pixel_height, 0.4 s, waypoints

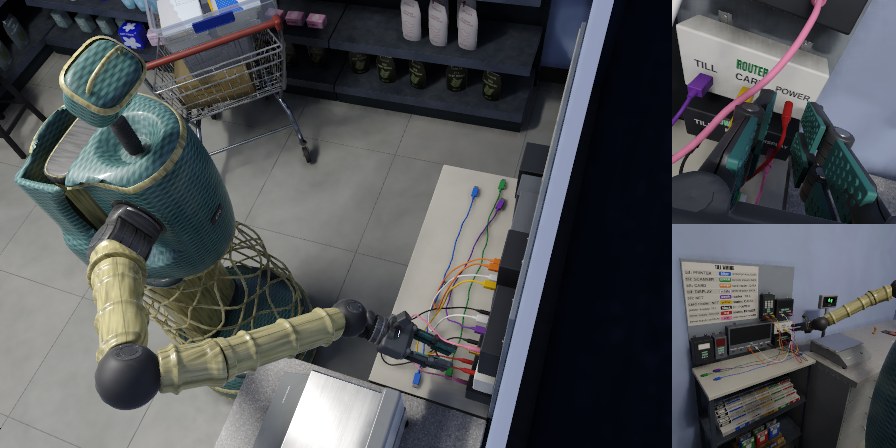R 41 1312 478, 88 37 -30, -32 -1 -95, 26. Base. Camera 1503, -13 83 54, 99 15 0

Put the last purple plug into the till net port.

R396312204508473534500 B500500500
